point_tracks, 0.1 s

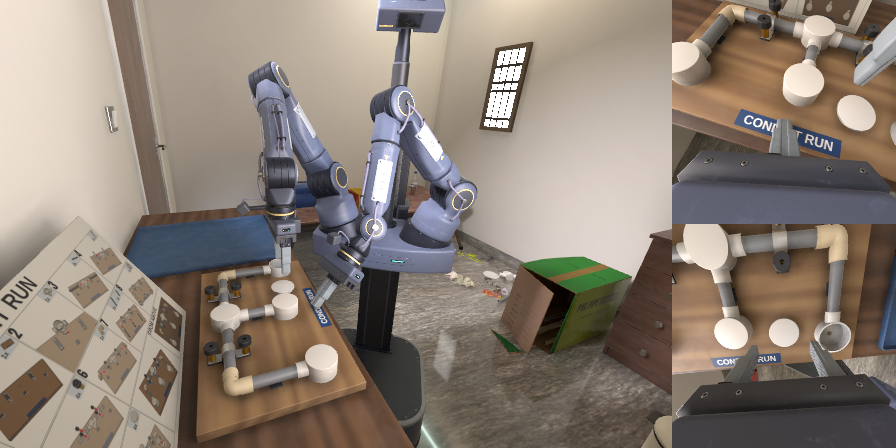R -137 93 769, -4 93 36, -36 -35 86, 73. L -46 188 730, -59 80 -10, -57 -33 75, 0. Base. Camera 478, 4 -93 -36
0: (280.2, 215.2, 0.726)
1: (285.3, 268.4, 0.729)
2: (277.6, 251.8, 0.809)
10: (345.4, 260.6, 0.743)
11: (314.0, 298.8, 0.738)
12: (318.4, 303.1, 0.723)
base: (0.000, 0.000, 0.000)

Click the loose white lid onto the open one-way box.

0: (280.3, 222.8, 0.733)
1: (285.5, 275.4, 0.736)
2: (277.8, 258.1, 0.817)
10: (346.4, 265.8, 0.748)
11: (317.1, 304.8, 0.746)
12: (321.5, 309.1, 0.731)
